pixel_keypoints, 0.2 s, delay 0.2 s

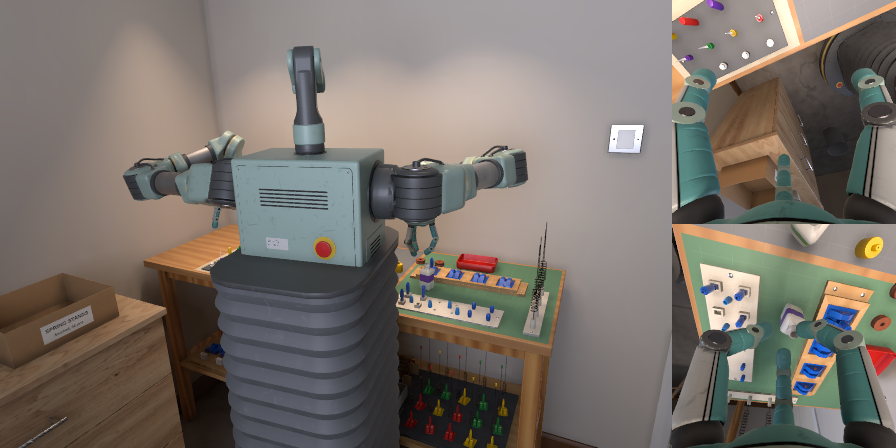R 260 81 1423, 5 95 30, 74 -24 63, 30, tips 0 -23 146, 20 12 147, -20 11 147. L -318 -17 1486, 5 95 29, 93 7 -37, 142, tips 0 82 147, 71 -41 147, -71 -41 147. Base. Camera 1446, -5 -95 -30

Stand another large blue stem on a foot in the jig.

R568508443564568444571561444t500500500i500500500m500500500 L398437500424493500382488500 B500500500
